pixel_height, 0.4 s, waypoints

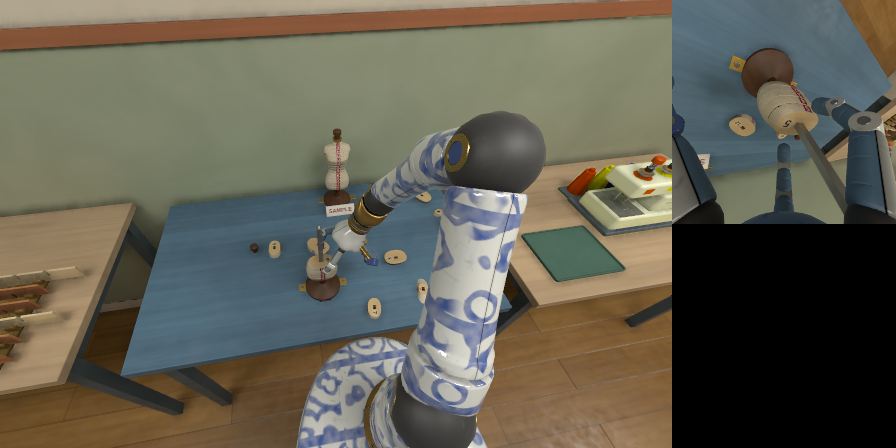R -14 660 445, -45 89 -4, -88 -45 -16, 116, tips 0 -111 127, 38 21 147, -38 21 147. Base. Camera 803, 0 76 66, 100 0 0

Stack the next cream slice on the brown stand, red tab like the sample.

R338241170501477492499t500500500i500500500m500500500 B500500500
